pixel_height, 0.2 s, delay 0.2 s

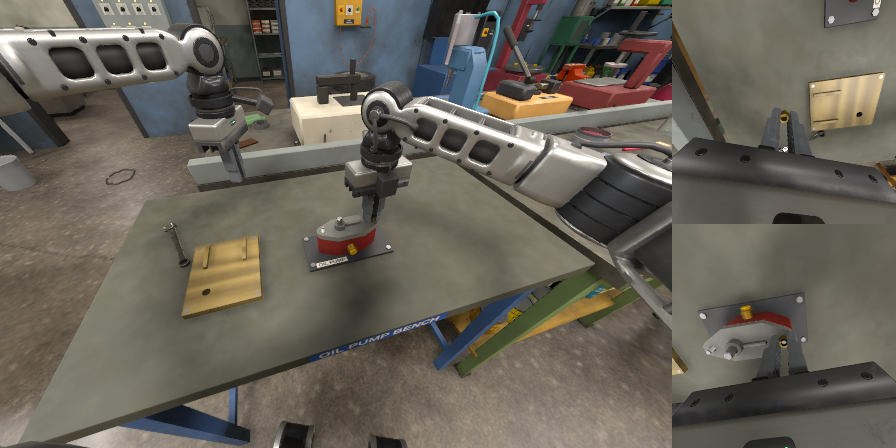R 76 310 358, 0 100 0, 94 0 35, 11. L -209 249 419, 0 100 0, -8 0 -100, 11. Base. Head 7 43. Camera 393, 0 69 73, 100 0 0

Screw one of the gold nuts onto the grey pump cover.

R371214083500601500489 L237173144500500500489 B500500500
